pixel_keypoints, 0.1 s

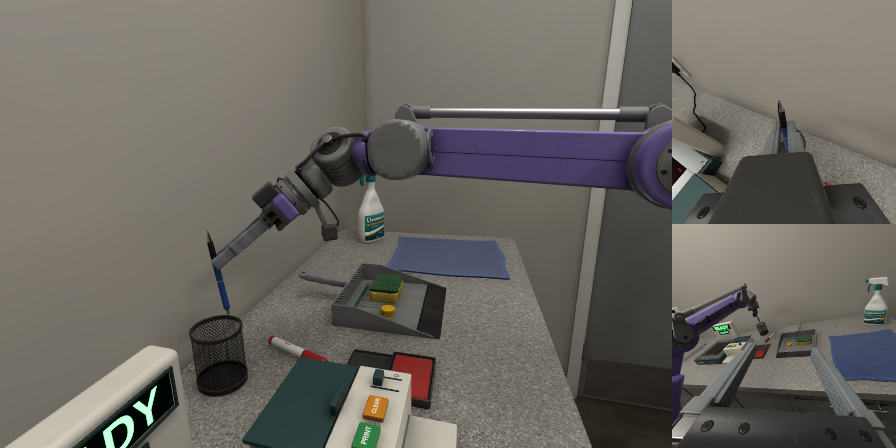R 595 -145 748, -97 22 9, 11 10 99, 80. L -176 53 590, -76 65 -1, -20 -21 96, 9. Camera 405, -4 -97 -25

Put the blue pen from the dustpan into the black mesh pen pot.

R862365500 L429487497371561490369567504
